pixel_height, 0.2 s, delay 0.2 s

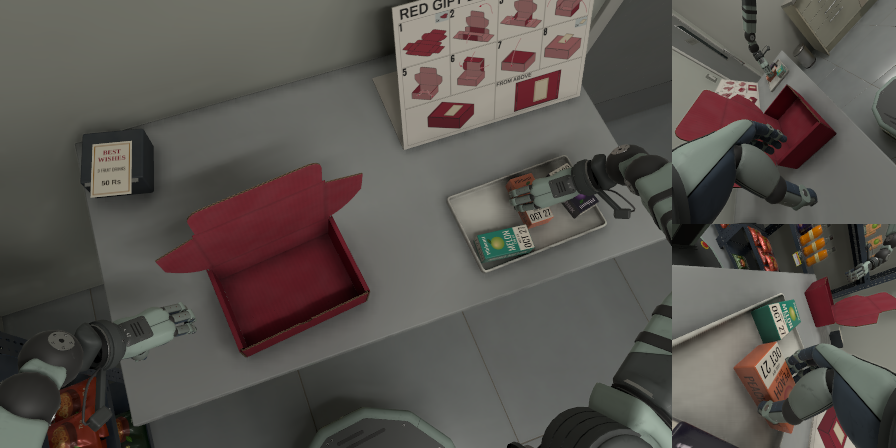R 408 1009 436, -11 95 29, -94 -1 -34, 45, tips 13 11 105, 17 69 106, 4 70 105, -11 69 102. L -246 856 132, -2 100 5, -84 1 -54, 69, tips 12 1 104, 18 -80 105, 4 -80 105, -11 -81 102. Base. Camera 1038, 2 93 36, 100 -2 0

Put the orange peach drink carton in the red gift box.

R541186099500500500485t500511498i500493499m500496499r500497500 L165340182500500500501t500500500i500500500m500500500r500500500 B500500500
